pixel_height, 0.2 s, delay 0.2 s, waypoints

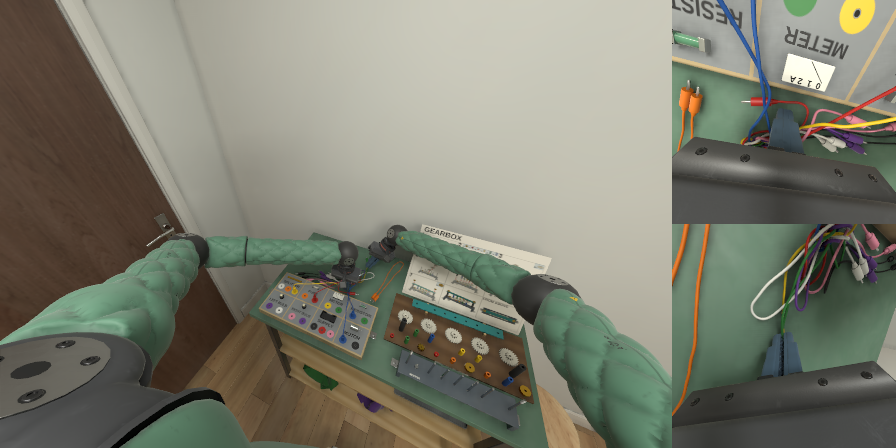R 153 808 690, -50 87 -4, -87 -50 2, 3. L 41 806 569, 2 100 1, -92 1 39, 0. Camera 828, 0 63 78, 100 0 0

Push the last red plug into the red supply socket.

R368264020500500500497 L345284038480465492515
